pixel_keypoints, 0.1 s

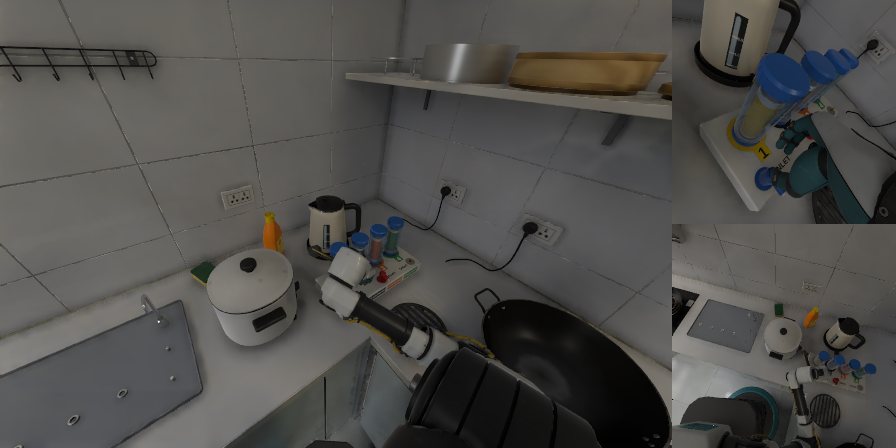R 45 188 719, -11 79 61, 48 -50 73, 27, tips 14 26 124, 24 68 125, 6 68 125, -10 41 66, -21 39 59. Base. Head -45 34. Camera 1467, 2 -82 -58

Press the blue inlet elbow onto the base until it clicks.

R520557517510606510518587519t501498501i500500500m500500500r500500500l500500500 B500500500 E500500
